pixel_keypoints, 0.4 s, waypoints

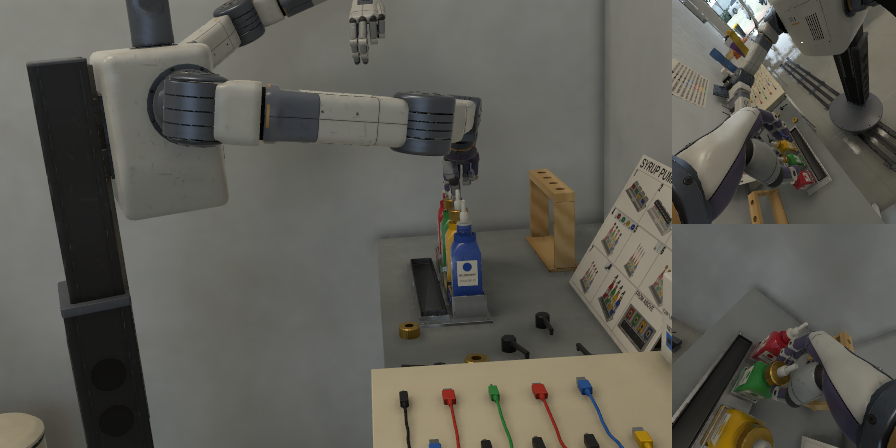R 252 -52 1651, 9 96 26, 7 -27 96, 33, tips 14 21 125, 24 70 126, 6 69 125, -10 40 66, -21 39 59. L 59 -368 1709, 9 96 26, 15 -27 95, 50, tips 15 -14 124, 24 -79 125, 6 -79 125, -10 -40 66, -22 -39 59. Base. Camera 587, -9 -96 -26

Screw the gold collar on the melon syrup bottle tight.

R614379501613466508621460493t503526492i497487495m500493496r500500496l501502496 L521165500528248502524251498t500500500i500500500m500499500r500500500l500500500 B500500500
